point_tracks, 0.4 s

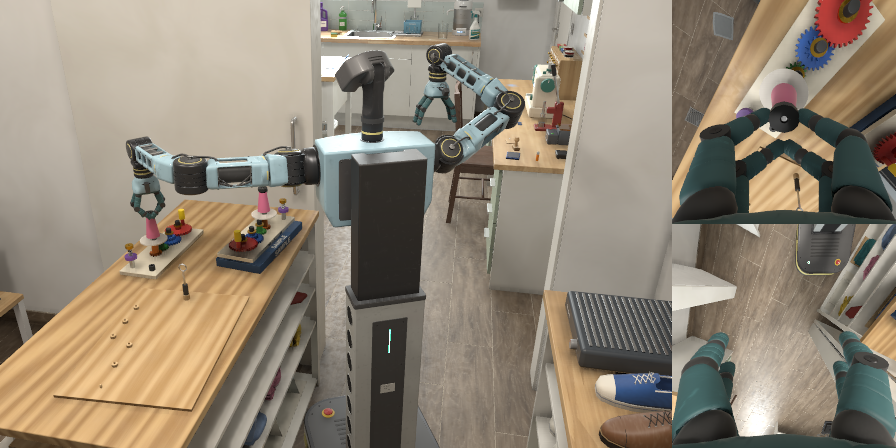R 346 -367 2101, 1 90 43, -97 11 -21, 112, tips 19 -66 131, 19 66 131, -19 66 131, -19 -66 131. L -596 -31 1930, 1 90 44, 92 -18 35, 24, tips 18 20 131, 19 -20 131, -19 -5 126, -19 5 126. Base. Camera 979, -1 -90 -43
0: (436.2, 83.5, 2.050)
1: (451.5, 116.6, 2.115)
2: (416.1, 119.3, 2.088)
3: (0.019, -0.066, 0.131)
4: (0.019, 0.066, 0.131)
5: (-0.019, 0.066, 0.131)
6: (-0.019, -0.066, 0.131)
10: (143.8, 178.4, 1.878)
11: (156.3, 212.1, 1.938)
12: (142.2, 214.5, 1.922)
13: (0.018, 0.020, 0.131)
14: (0.019, -0.020, 0.131)
15: (-0.019, -0.005, 0.126)
16: (-0.019, 0.005, 0.126)
base: (0.000, 0.000, 0.000)

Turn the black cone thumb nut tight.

0: (436.3, 83.5, 2.048)
1: (451.7, 116.6, 2.114)
2: (416.2, 119.2, 2.086)
10: (141.3, 178.8, 1.874)
11: (151.3, 213.7, 1.926)
12: (142.0, 213.9, 1.925)
13: (0.018, -0.007, 0.118)
14: (0.019, 0.017, 0.110)
15: (-0.019, 0.015, 0.113)
16: (-0.019, -0.015, 0.113)
